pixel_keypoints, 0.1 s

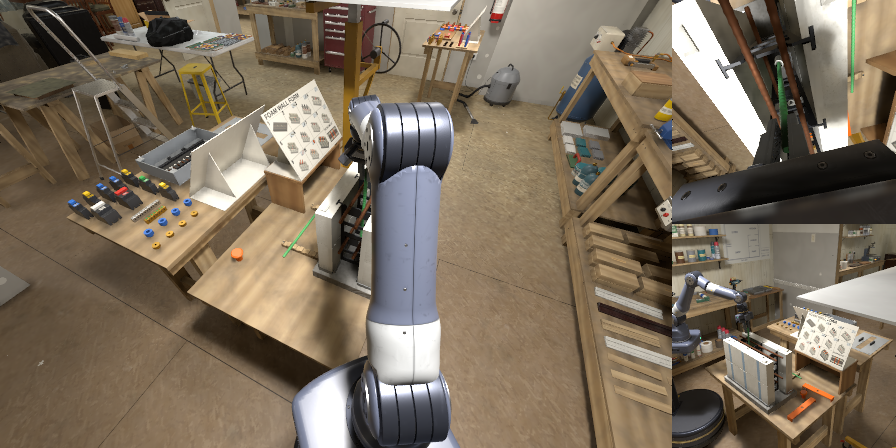R 92 -148 820, 10 53 84, -90 -31 30, 12. Base. Head -20 47. Camera 920, 0 -68 -73

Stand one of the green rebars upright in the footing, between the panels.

R528386508531432508525429505 B500500500
